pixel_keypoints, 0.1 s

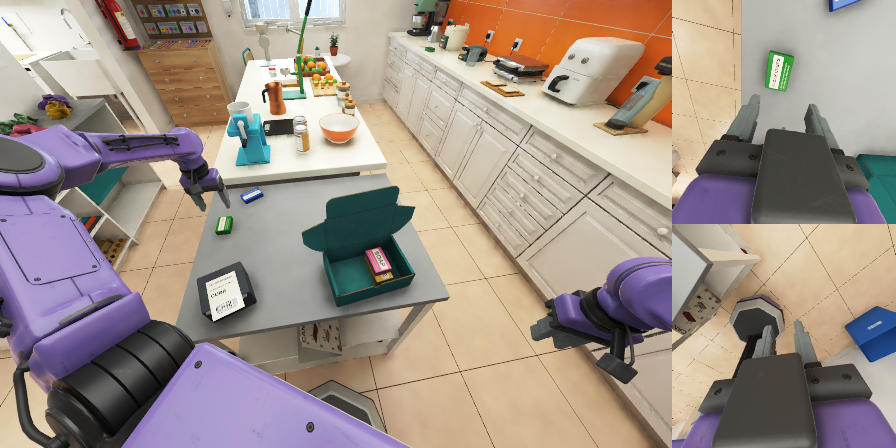R 427 225 450, 1 65 76, 93 28 -25, 29. L -392 -63 728, -1 65 76, 98 -15 13, 66. Base. Head 22 49. Camera 1496, 0 -66 -75

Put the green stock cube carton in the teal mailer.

R763635501696658501724673501 L365439573394478561368482564 B500500500 E500500
